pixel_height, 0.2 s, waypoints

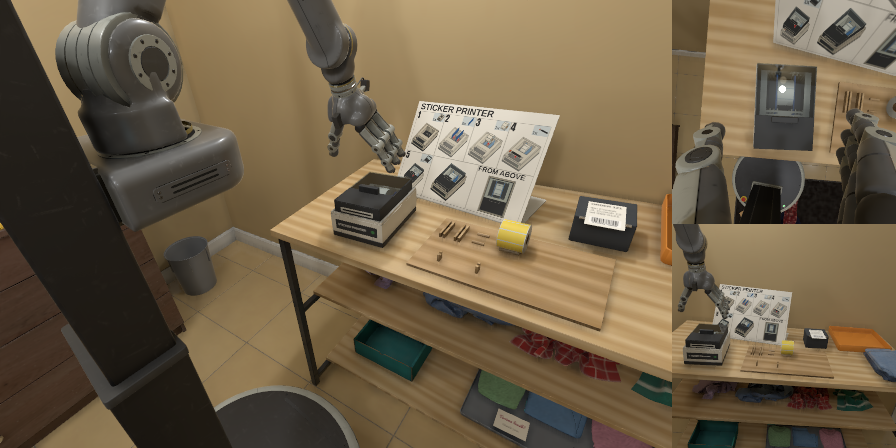R 31 338 892, 17 95 25, 83 0 -56, 152, tips 0 -93 176, 30 91 178, 0 90 178, -30 90 178. Base. Camera 572, -6 52 85, 99 11 0

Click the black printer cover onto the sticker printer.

done
